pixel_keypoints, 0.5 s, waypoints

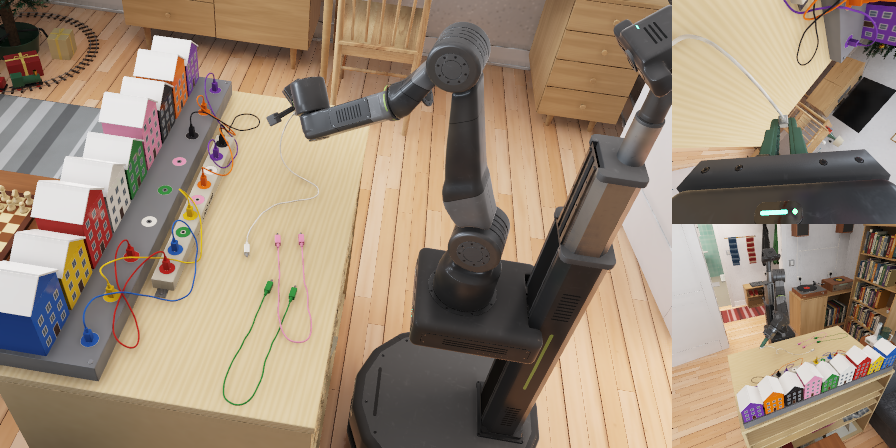R -90 -286 1647, -15 -3 99, -57 -81 -11, 12. Base. Camera 1962, 7 -71 -70

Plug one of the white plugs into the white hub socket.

R457336446433366435433353439 B500500500
